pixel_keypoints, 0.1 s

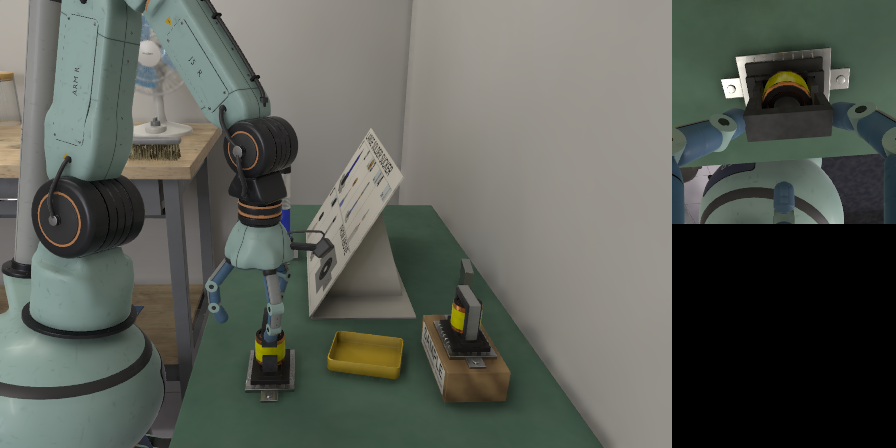R -113 135 800, -7 94 34, -52 26 -82, 72, tips 0 -37 146, 38 22 148, -44 26 146. Base. Camera 501, 3 -94 -35

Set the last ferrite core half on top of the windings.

R423527502438625494405657510t500512497i489485497m500500500 B500500500
